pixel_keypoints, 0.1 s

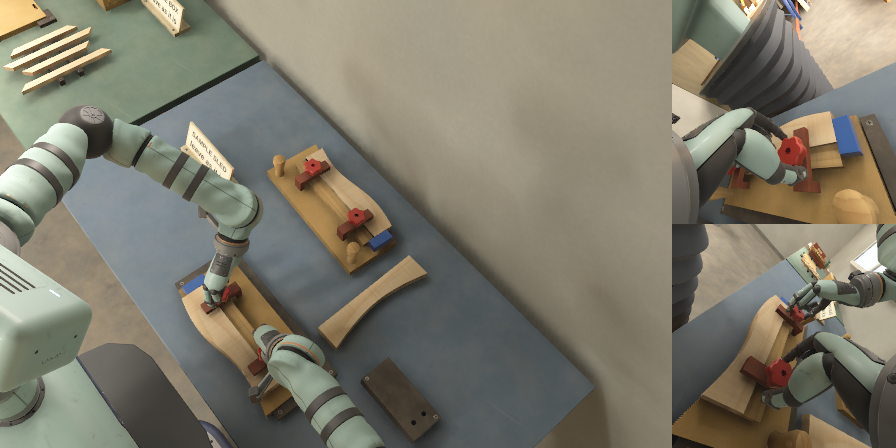R -128 246 1218, -4 53 85, -48 -75 44, 29, tips 12 11 105, 12 68 106, 5 37 61. L -229 134 1276, -5 51 86, 33 -80 50, 29, tips 13 -11 105, 13 -67 105, 6 -37 59. Base. Camera 2066, 5 -51 -86

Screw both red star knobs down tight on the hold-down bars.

R429654500441700504423681496t500501500i500500500m500500500 L377557501383581502384618499t500500500i500500500m500500502 B500500500
